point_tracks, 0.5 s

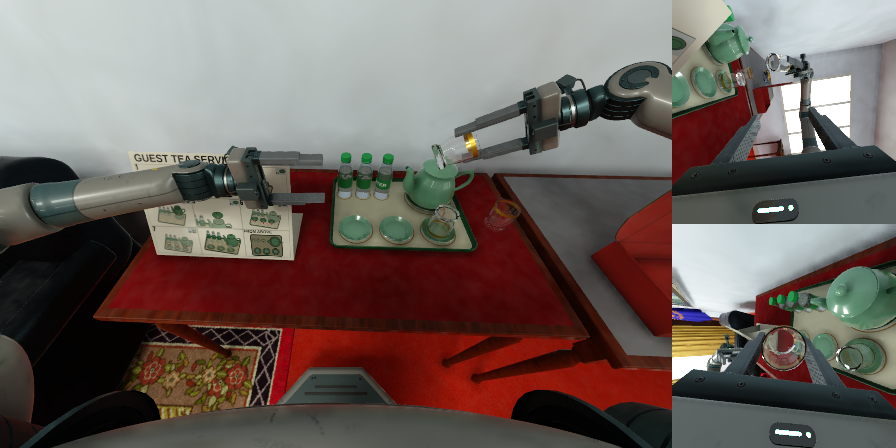R 313 -192 547, -79 15 59, 55 59 59, 69. L -37 -92 474, 100 -1 0, 0 -64 -77, 90. Base. Head 0 50. Camera 589, 0 -64 -77
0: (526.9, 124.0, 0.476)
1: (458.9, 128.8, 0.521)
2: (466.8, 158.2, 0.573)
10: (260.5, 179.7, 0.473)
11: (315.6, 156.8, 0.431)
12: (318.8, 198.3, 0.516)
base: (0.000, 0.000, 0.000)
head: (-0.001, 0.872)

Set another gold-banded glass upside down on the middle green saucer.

0: (477.5, 164.1, 0.463)
1: (416.8, 150.6, 0.471)
2: (414.9, 180.2, 0.529)
10: (260.4, 179.7, 0.473)
11: (315.4, 156.8, 0.431)
12: (318.7, 198.2, 0.516)
